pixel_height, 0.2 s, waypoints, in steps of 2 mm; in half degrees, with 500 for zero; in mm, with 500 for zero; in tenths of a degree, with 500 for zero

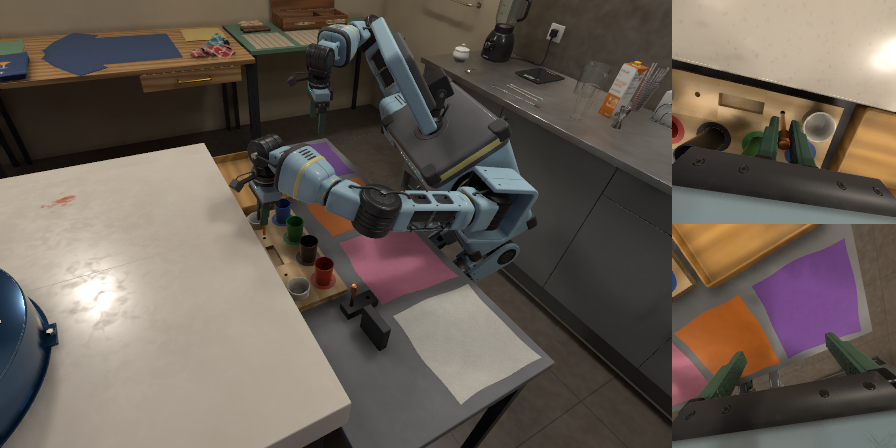R -21 597 1227, 0 100 0, -27 0 96, 110. L -154 706 838, -9 99 -5, -48 0 88, 15. Base. Camera 1604, 5 65 76, 100 -7 0

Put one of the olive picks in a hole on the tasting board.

R316121504 L262219447500500500494 B500500500
